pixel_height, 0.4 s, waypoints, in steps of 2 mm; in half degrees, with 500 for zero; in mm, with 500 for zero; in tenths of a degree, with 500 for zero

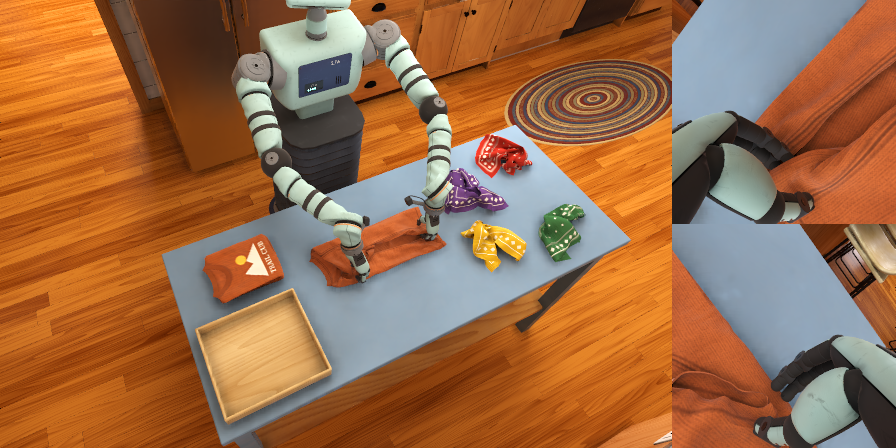R 99 1219 666, -15 96 23, 53 27 -80, 26, tips 13 20 105, 18 58 105, 4 59 105. L 319 1224 826, -20 88 42, -38 -47 80, 25, tips 13 -20 104, 18 -58 105, 4 -58 105. Base. Camera 2098, 2 82 57, 100 -3 0

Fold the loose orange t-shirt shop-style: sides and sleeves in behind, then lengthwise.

R356266452492500495501t500499500i500501500m500501500 L423225448485500493501t500500500i500499500m500500500
